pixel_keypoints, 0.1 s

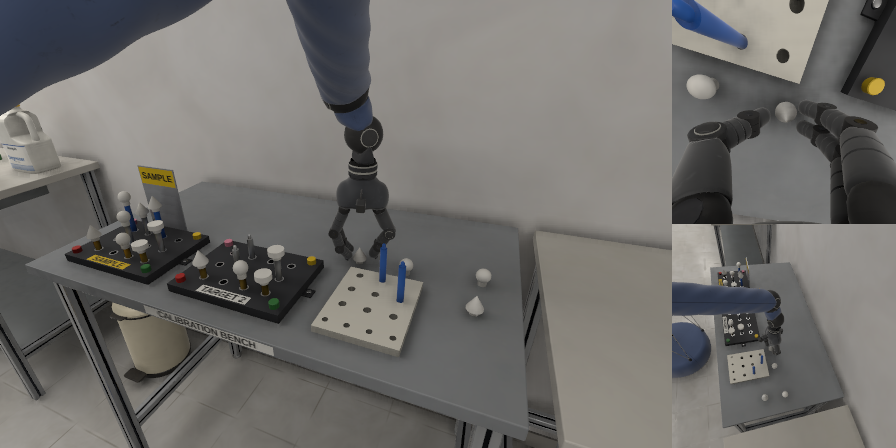R 58 57 827, 1 89 45, -99 -7 16, 35, tips 0 -30 176, 15 28 178, -15 29 179. Base. Camera 462, -2 -89 -45

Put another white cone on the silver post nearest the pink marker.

R525472506534544507513541506t500504500i500496500m500494499 B500500500
